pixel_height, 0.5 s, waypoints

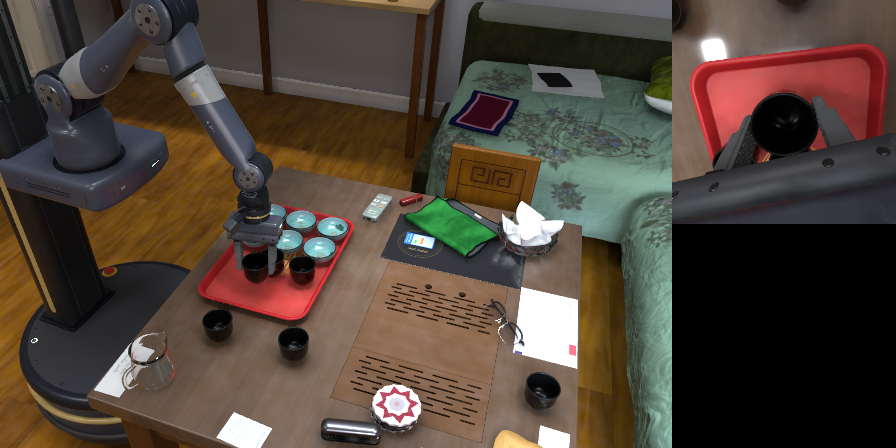R -172 843 963, -3 99 -17, -99 -1 16, 60. Base. Camera 930, 0 60 80, 100 -1 0

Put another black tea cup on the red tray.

R256276053500498500495 B500500500
